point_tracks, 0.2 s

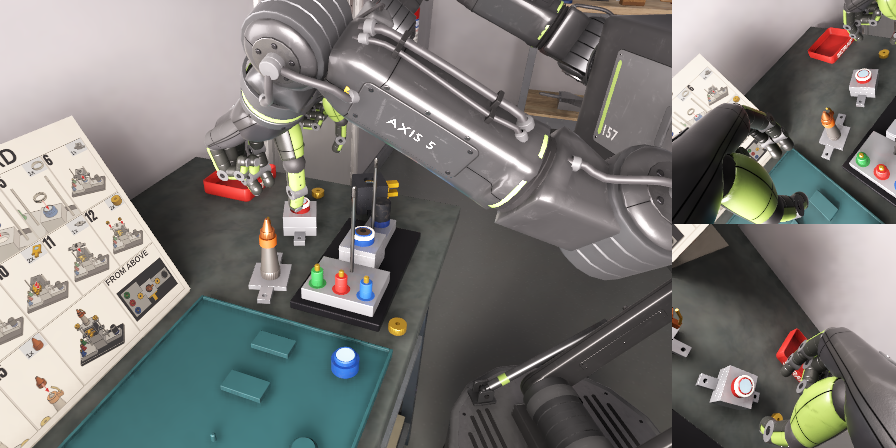R -29 -134 824, 3 75 66, -97 -13 19, 30, tips 15 16 124, 15 78 125, 6 44 74, -10 40 66, -21 39 59. L -66 -39 555, 12 77 63, 69 39 -61, 44, tips 15 -17 124, 24 -76 125, 6 -76 126, -10 -41 66, -21 -39 59. Base. Camera 507, 1 -85 -53
0: (312.8, 73.8, 0.744)
1: (331.8, 143.8, 0.819)
2: (302.8, 140.8, 0.829)
3: (0.015, 0.016, 0.124)
4: (0.015, 0.078, 0.125)
5: (0.006, 0.044, 0.074)
6: (-0.010, 0.040, 0.066)
7: (-0.021, 0.039, 0.059)
10: (251.9, 87.4, 0.480)
11: (294.7, 198.7, 0.536)
12: (259.0, 178.5, 0.575)
13: (0.015, -0.017, 0.124)
14: (0.024, -0.076, 0.125)
15: (0.006, -0.076, 0.126)
16: (-0.010, -0.041, 0.066)
17: (-0.021, -0.039, 0.059)
base: (0.000, 0.000, 0.000)

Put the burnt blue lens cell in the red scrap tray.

0: (327.6, 68.1, 0.705)
1: (342.0, 142.1, 0.781)
2: (320.7, 139.5, 0.789)
3: (0.017, 0.032, 0.120)
4: (0.017, 0.060, 0.121)
5: (0.006, 0.044, 0.073)
6: (-0.010, 0.041, 0.065)
10: (251.9, 87.6, 0.479)
11: (294.6, 199.0, 0.535)
12: (258.9, 178.8, 0.574)
13: (0.015, -0.016, 0.125)
